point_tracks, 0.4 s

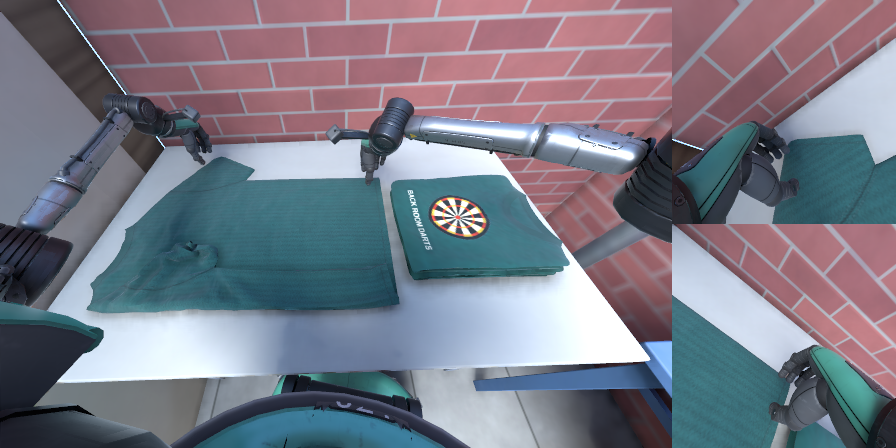R 84 -135 602, 2 61 80, -3 -79 61, 38, tips 15 20 124, 21 73 125, 4 74 125, -13 74 122, -28 76 109. L -394 -207 669, 3 57 82, 4 82 -57, 38, tips 15 -20 124, 21 -73 125, 4 -73 125, -13 -73 122, -28 -76 109. Base. Head 10 45. Camera 1273, -2 -60 -80
0: (371.0, 131.1, 0.507)
1: (367.5, 180.0, 0.585)
2: (365.0, 165.8, 0.620)
3: (0.015, 0.020, 0.124)
4: (0.021, 0.073, 0.125)
5: (0.004, 0.074, 0.125)
6: (-0.013, 0.074, 0.122)
7: (-0.028, 0.076, 0.109)
10: (178.8, 114.8, 0.570)
11: (200.2, 160.0, 0.652)
12: (205.9, 147.4, 0.685)
13: (0.015, -0.020, 0.124)
14: (0.021, -0.073, 0.125)
15: (0.004, -0.073, 0.125)
16: (-0.013, -0.073, 0.122)
17: (-0.028, -0.076, 0.109)
base: (0.000, 0.000, 0.000)
head: (0.175, 0.784)

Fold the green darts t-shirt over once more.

0: (369.9, 131.7, 0.528)
1: (366.6, 178.7, 0.606)
2: (364.3, 164.9, 0.641)
3: (0.015, 0.021, 0.124)
7: (-0.027, 0.076, 0.109)
10: (185.4, 114.2, 0.600)
11: (205.1, 157.3, 0.683)
12: (210.2, 145.3, 0.716)
13: (0.015, -0.021, 0.124)
14: (0.021, -0.072, 0.125)
16: (-0.013, -0.074, 0.122)
17: (-0.028, -0.075, 0.109)
